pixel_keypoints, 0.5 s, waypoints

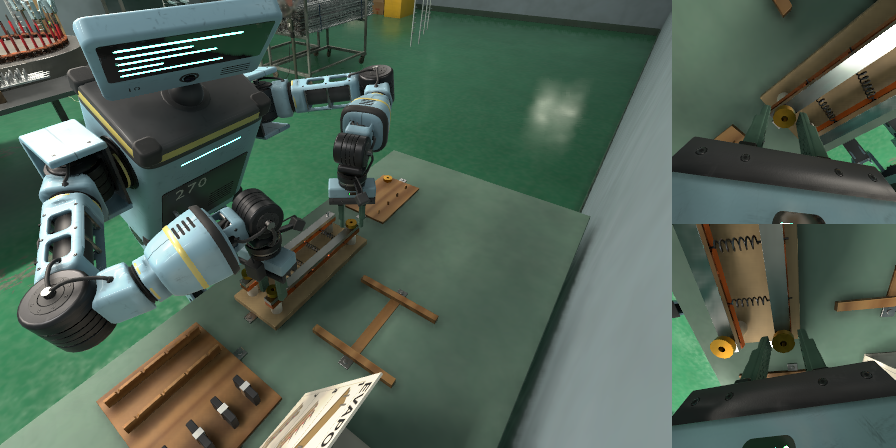R -134 140 761, 2 76 65, 86 32 -40, 38. L 40 -6 925, 2 76 65, -100 2 1, 37. Base. Camera 674, -2 -76 -65

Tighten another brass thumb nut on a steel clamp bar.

R429535500424605468449587531 L515438500510505478518486521 B500500500
